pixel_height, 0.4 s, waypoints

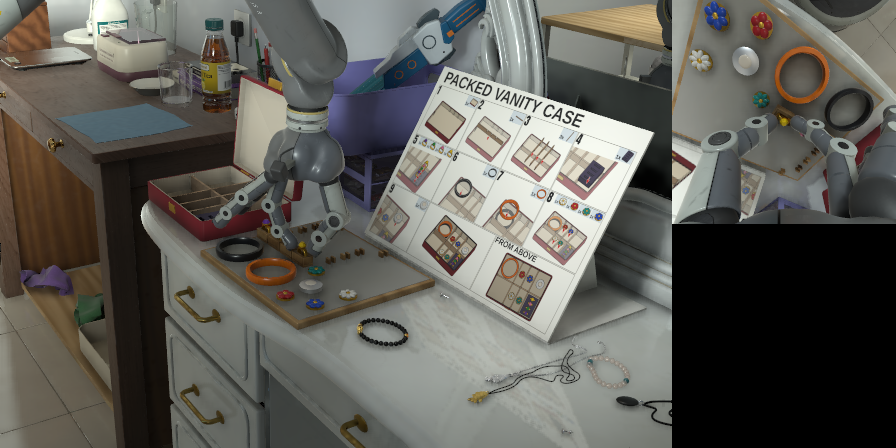R -41 561 1275, -3 100 2, -91 -4 42, 17, tips 0 -21 176, 30 125 157, 0 19 178, -30 125 157. Camera 613, 1 39 92, 100 -2 0

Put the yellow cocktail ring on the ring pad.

R302237052500500500495t500503500i500500500m500496500r500500501
